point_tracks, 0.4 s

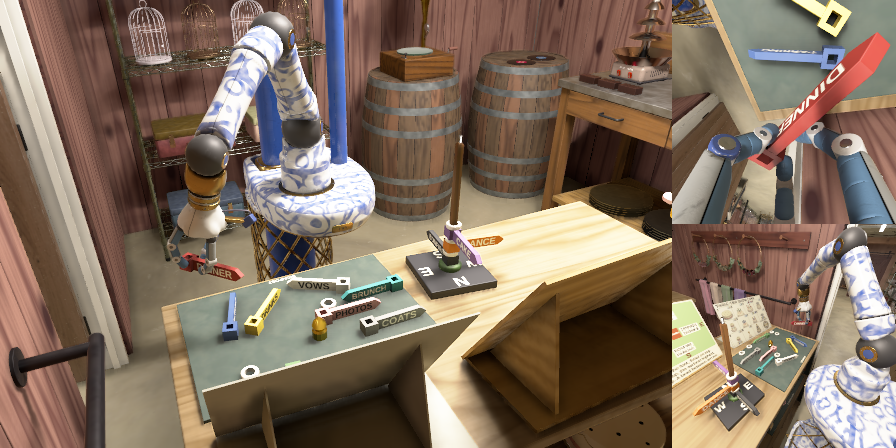R -281 79 1056, -20 80 56, -36 47 -81, 24, tips 0 -14 149, 14 10 147, -25 15 147. Base. Camera 731, -4 -88 -48
0: (201.9, 213.9, 0.989)
1: (204.6, 255.7, 1.074)
2: (192.2, 267.2, 1.038)
3: (0.000, -0.014, 0.149)
4: (0.014, 0.010, 0.147)
5: (-0.025, 0.015, 0.147)
base: (0.000, 0.000, 0.000)

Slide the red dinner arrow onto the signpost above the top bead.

0: (238.0, 169.1, 0.987)
1: (229.1, 220.5, 1.051)
2: (230.7, 227.5, 1.026)
3: (0.000, -0.001, 0.143)
4: (0.009, 0.000, 0.144)
5: (-0.020, 0.008, 0.144)
